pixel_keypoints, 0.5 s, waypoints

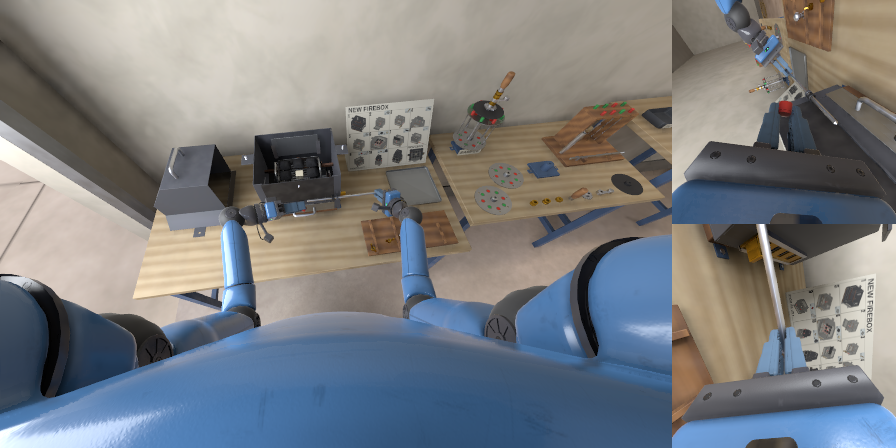R 179 -129 939, -33 -48 81, -6 -85 -52, 9. L -124 -61 788, 89 -20 40, -38 13 91, 17. Base. Camera 905, 0 -48 -88

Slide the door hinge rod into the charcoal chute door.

R532474491518460488518454495 L430482500464473490464472510 B500500500
